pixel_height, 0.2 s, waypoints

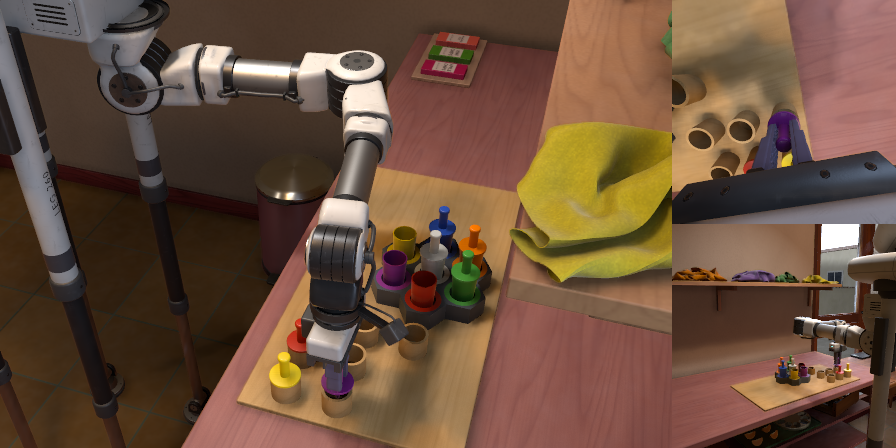R 0 811 678, 0 100 0, -31 0 -95, 16. Base. Camera 888, 0 62 78, 100 0 0

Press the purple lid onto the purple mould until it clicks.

R340345122500500500498 B500500500
